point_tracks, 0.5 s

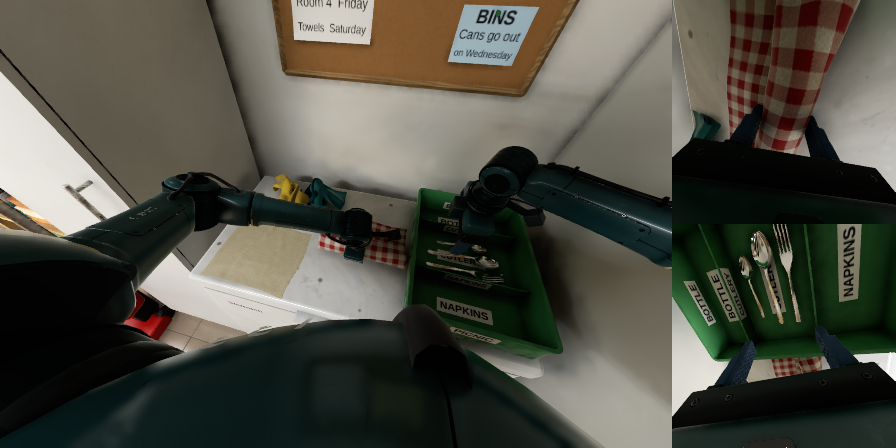R 285 20 546, 8 49 87, -29 84 -45, 83. L 68 64 672, 13 28 95, -25 94 -24, 57. Base. Camera 582, 0 -66 -75
0: (480.2, 202.7, 0.442)
1: (457.5, 213.6, 0.569)
2: (455.3, 251.5, 0.522)
10: (356.9, 235.7, 0.558)
11: (355.5, 258.2, 0.662)
12: (361.5, 232.6, 0.681)
base: (0.000, 0.000, 0.000)

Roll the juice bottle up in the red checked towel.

0: (480.4, 202.8, 0.441)
1: (457.6, 213.5, 0.569)
2: (455.3, 251.5, 0.522)
10: (357.6, 229.3, 0.540)
11: (355.4, 255.0, 0.640)
12: (360.9, 232.3, 0.662)
